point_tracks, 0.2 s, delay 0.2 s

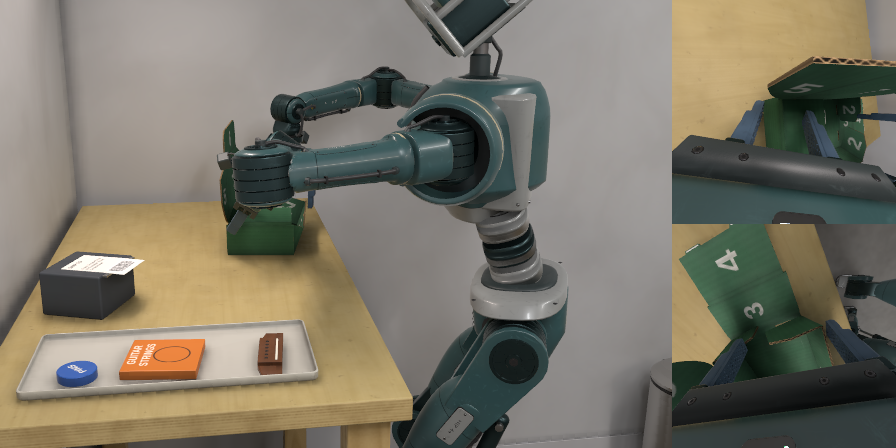R -115 -54 1822, -5 95 30, 99 9 -12, 105. L -195 -12 1607, -46 58 67, 27 -63 73, 52. Base. Camera 512, 0 -96 -27
0: (285.9, 147.6, 1.786)
1: (257.5, 197.0, 1.830)
2: (311.5, 201.7, 1.814)
10: (261.6, 180.3, 1.526)
11: (244.3, 206.0, 1.633)
12: (231.4, 228.5, 1.581)
base: (0.000, 0.000, 0.000)

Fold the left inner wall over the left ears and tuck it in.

0: (281.5, 153.3, 1.792)
1: (259.0, 203.8, 1.835)
2: (306.1, 205.7, 1.820)
10: (261.0, 181.2, 1.527)
11: (244.1, 207.4, 1.633)
12: (231.2, 229.7, 1.581)
